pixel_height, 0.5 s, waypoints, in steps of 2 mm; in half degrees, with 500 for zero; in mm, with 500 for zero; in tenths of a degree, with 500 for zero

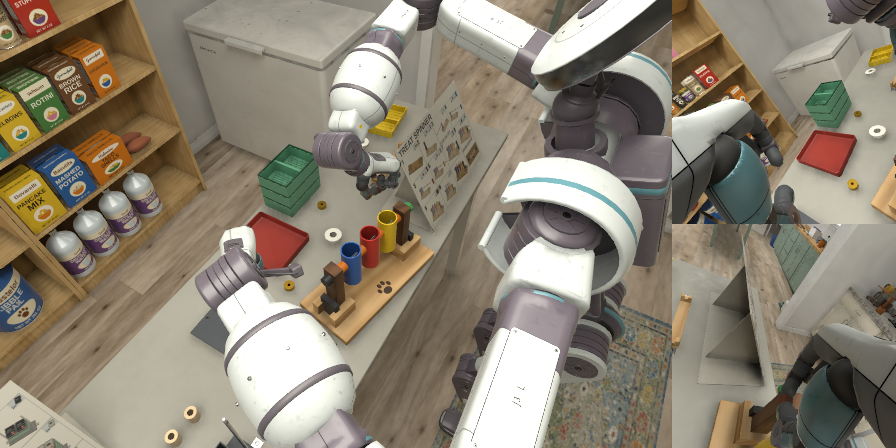R 68 847 827, 4 100 3, 88 -5 46, 0, tips 24 42 133, 27 70 135, 9 56 78. L -217 753 530, -4 98 20, 33 20 -92, 14, tips 24 -34 133, 26 -83 135, 9 -54 93. Base. Camera 1907, -4 76 65, 100 6 0

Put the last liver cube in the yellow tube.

R383208523501464499499t502505499i501495498m500499501 L251268577500500500501t500500500i500500500m500500500 B500500500
